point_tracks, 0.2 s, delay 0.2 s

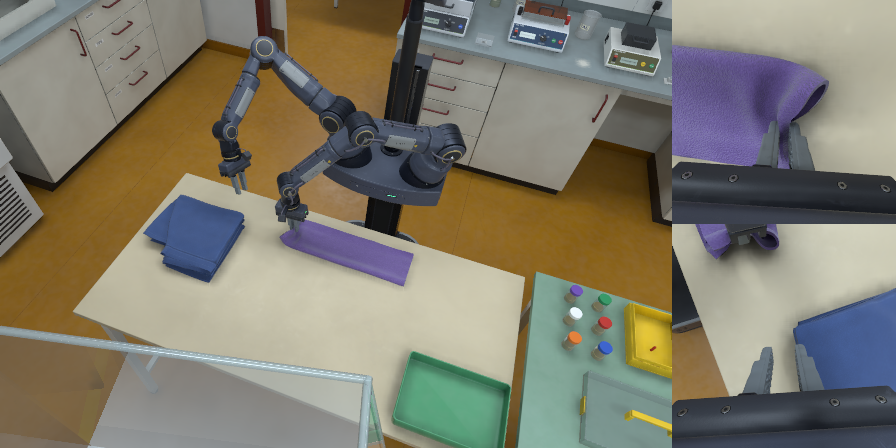R -348 -129 1727, 15 85 50, -55 49 -68, 24. L -156 13 1764, 4 66 75, -94 -24 26, 9. Base. Camera 1410, 5 -63 -77
0: (231.9, 157.9, 1.667)
1: (244.4, 185.4, 1.741)
2: (236.1, 190.7, 1.712)
10: (290.0, 204.6, 1.673)
11: (290.0, 225.6, 1.767)
12: (297.2, 227.5, 1.760)
base: (0.000, 0.000, 0.000)

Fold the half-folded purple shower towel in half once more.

0: (231.9, 157.8, 1.667)
1: (244.4, 185.3, 1.742)
2: (236.1, 190.6, 1.712)
10: (295.9, 197.7, 1.635)
11: (295.1, 219.3, 1.729)
12: (301.5, 221.0, 1.723)
